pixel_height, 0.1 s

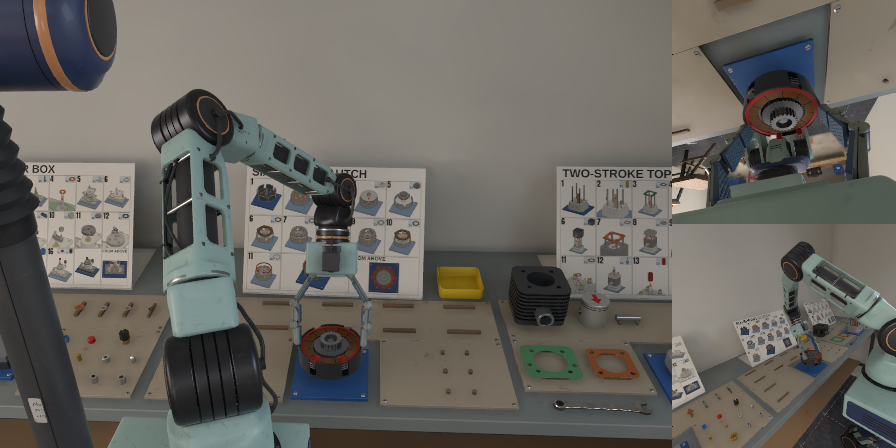R -22 741 943, -4 87 -50, 100 1 -6, 111. Base. Camera 824, -1 47 88, 100 2 0

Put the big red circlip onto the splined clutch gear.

R330338082500500500510
